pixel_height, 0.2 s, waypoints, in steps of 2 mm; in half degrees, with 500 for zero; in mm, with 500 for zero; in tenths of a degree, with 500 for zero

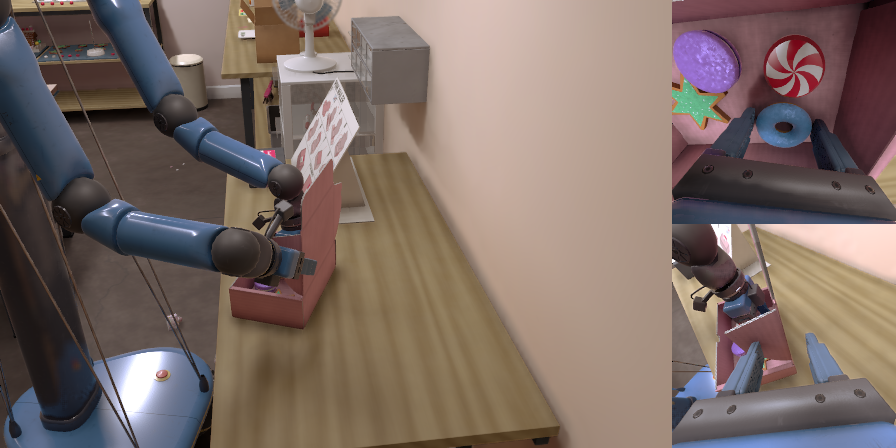R -83 646 987, 35 58 74, 90 1 -43, 56. L -73 792 1162, 17 98 -11, 51 0 86, 74. Base. Camera 1569, 0 50 87, 100 1 0

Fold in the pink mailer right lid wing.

R300247471501491501464 L306276386500500500501 B500500500
